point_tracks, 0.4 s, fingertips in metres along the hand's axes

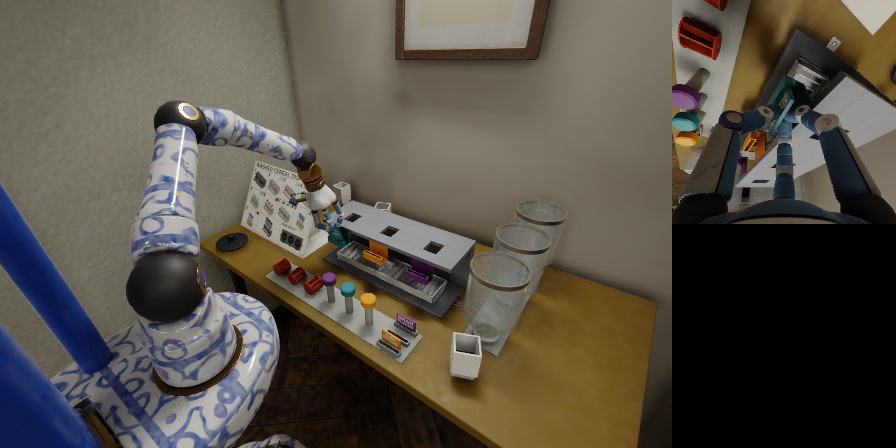R -11 10 1045, 32 79 52, 64 -59 49, 2, tips 0 -12 146, 5 5 146, -6 5 145. Base. Camera 716, -8 -85 -52
0: (318.4, 194.2, 0.982)
1: (329.3, 228.2, 1.040)
2: (333.9, 224.0, 1.051)
3 thumb: (0.000, -0.012, 0.146)
4 index: (0.005, 0.005, 0.146)
5 middle: (-0.006, 0.005, 0.145)
base: (0.000, 0.000, 0.000)

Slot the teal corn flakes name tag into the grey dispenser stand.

0: (325.8, 199.2, 0.975)
1: (332.9, 231.6, 1.044)
2: (336.9, 227.8, 1.054)
3 thumb: (0.000, -0.002, 0.141)
4 index: (-0.006, -0.003, 0.138)
5 middle: (0.004, -0.003, 0.138)
